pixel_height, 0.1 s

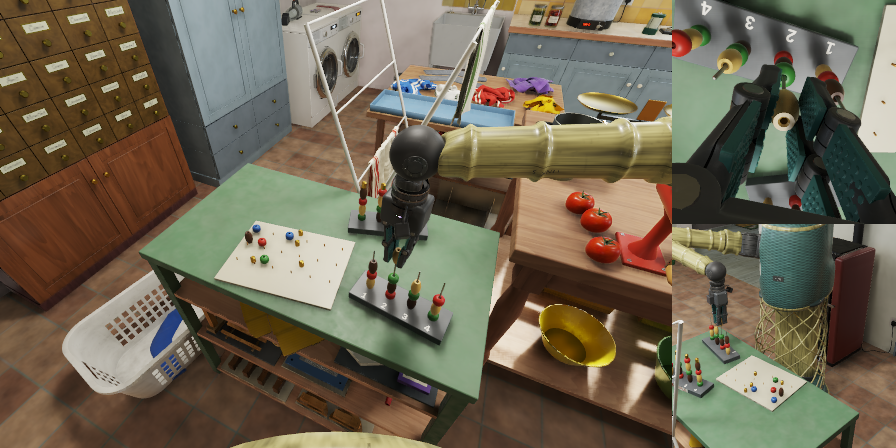R 129 496 455, 0 100 0, -84 0 54, 17. Base. Head 0 43. Camera 680, 0 68 74, 100 0 0

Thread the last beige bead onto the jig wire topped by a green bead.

R397255171500500500497 B500500500
